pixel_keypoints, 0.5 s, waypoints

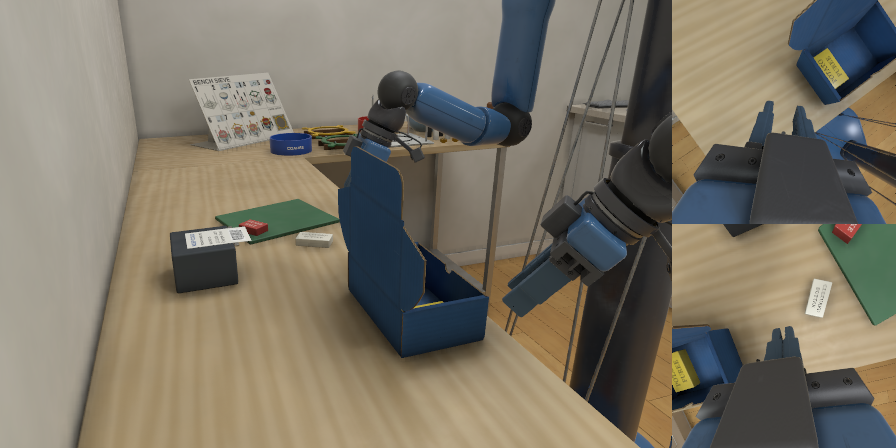R 24 -52 1004, -41 88 25, -18 -35 92, 5. L 212 80 579, -52 67 53, 44 -32 84, 30. Base. Camera 432, -1 -94 -35

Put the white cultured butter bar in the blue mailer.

R520386522499474510498460546 L767498500 B500500500
